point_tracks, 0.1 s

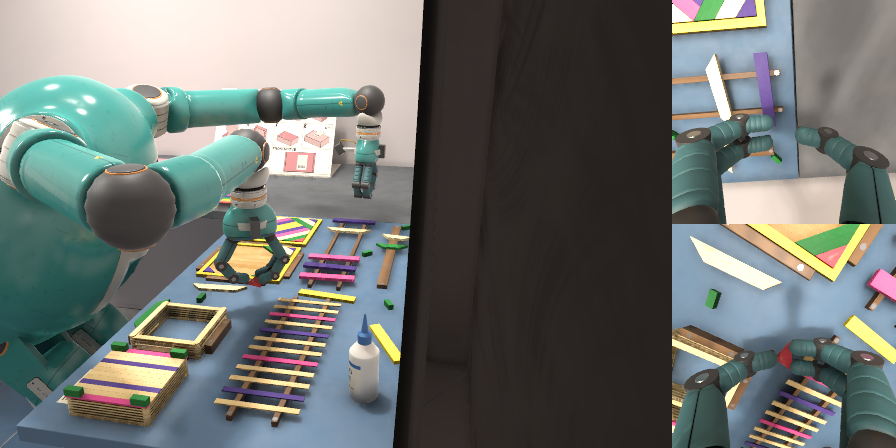R -145 101 951, -1 93 37, 94 -13 33, 11, tips 0 -15 130, 12 13 131, -12 13 131. L 77 -69 1352, -1 94 35, 32 -33 89, 21, tips 0 20 130, 12 -18 131, -12 -18 130. Base. Camera 1272, 0 -94 -34
0: (248.9, 217.0, 0.906)
1: (243.6, 282.1, 0.946)
2: (261.3, 279.2, 0.956)
3: (0.000, -0.015, 0.130)
4: (0.012, 0.013, 0.131)
5: (-0.012, 0.013, 0.131)
10: (367.1, 147.9, 1.310)
11: (367.9, 193.0, 1.370)
12: (363.5, 197.6, 1.334)
13: (0.000, 0.020, 0.130)
14: (0.012, -0.018, 0.131)
15: (-0.012, -0.018, 0.130)
base: (0.000, 0.000, 0.000)

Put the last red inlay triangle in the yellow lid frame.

0: (249.2, 206.0, 0.962)
1: (248.0, 266.7, 1.007)
2: (258.8, 266.4, 1.008)
3: (0.000, -0.012, 0.128)
4: (0.012, 0.010, 0.129)
5: (-0.012, 0.011, 0.130)
10: (367.1, 147.9, 1.310)
11: (367.8, 193.0, 1.370)
12: (363.5, 197.6, 1.334)
